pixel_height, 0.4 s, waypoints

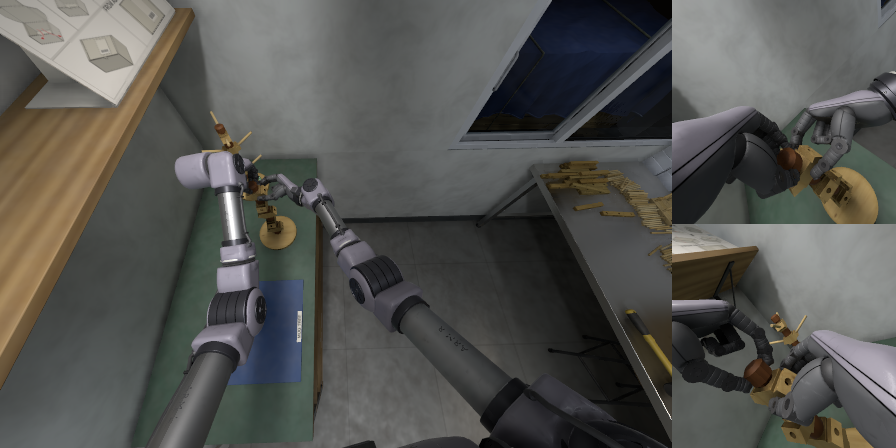R -255 630 432, -94 28 -19, -20 0 98, 28, tips 15 24 124, 22 67 125, 5 67 125, -12 43 56, -28 40 51. L -272 587 427, -1 100 1, -16 1 -99, 24, tips 18 -28 124, 22 -69 125, 5 -65 125, -12 -42 56, -28 -40 51. Base. Camera 965, 0 90 44, 100 0 0

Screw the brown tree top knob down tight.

R260191333500500500485t503530490i499484495m500485494r500500500l500499500 L250185376500510500485t499470489i499517495m500514494r500499499l500499500
